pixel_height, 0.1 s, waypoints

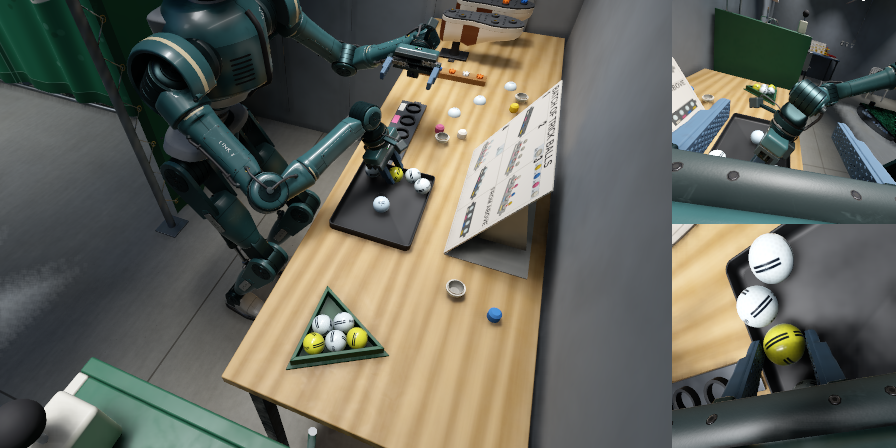R 159 761 867, 43 90 5, -49 28 -83, 45. L 176 545 977, -38 7 -92, -93 -3 37, 110. Base. Camera 794, 0 75 67, 100 0 0

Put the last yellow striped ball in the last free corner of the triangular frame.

R393171033499500501492 B500499500
